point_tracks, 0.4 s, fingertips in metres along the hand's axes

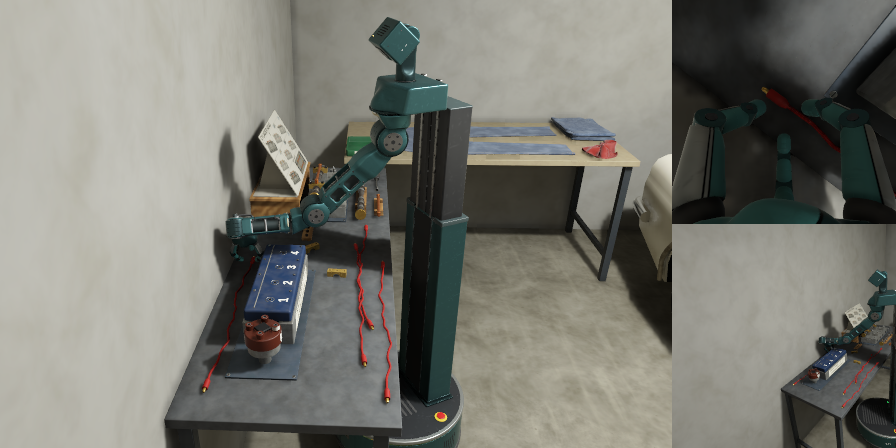R -317 113 2069, 3 66 75, -5 75 -66, 49, tips 0 -33 152, 28 16 153, -28 16 153. Base. Camera 1069, -1 -90 -44
0: (243.8, 232.5, 1.979)
1: (250.3, 246.4, 2.092)
2: (247.4, 261.1, 2.046)
3 thumb: (0.000, -0.033, 0.152)
4 index: (0.028, 0.016, 0.153)
5 middle: (-0.028, 0.016, 0.153)
base: (0.000, 0.000, 0.000)

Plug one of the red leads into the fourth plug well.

0: (243.8, 232.4, 1.979)
1: (250.3, 246.5, 2.091)
2: (247.4, 260.9, 2.046)
3 thumb: (0.000, -0.035, 0.152)
4 index: (0.025, 0.014, 0.153)
5 middle: (-0.025, 0.014, 0.153)
